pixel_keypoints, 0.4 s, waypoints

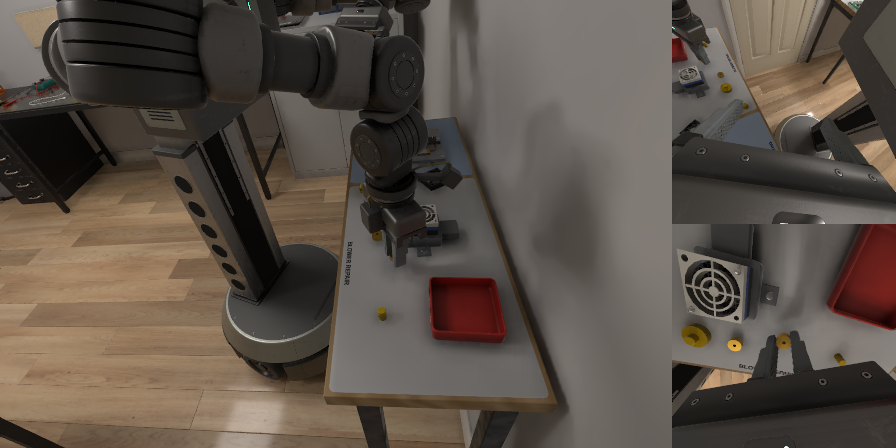R 97 48 573, 15 74 66, 35 58 -73, 19. L 17 -331 733, -43 90 2, -72 -35 59, 110. Base. Camera 461, -15 -74 -66

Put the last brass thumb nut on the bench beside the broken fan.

R555471523556547509560560533 L531186500 B500500500
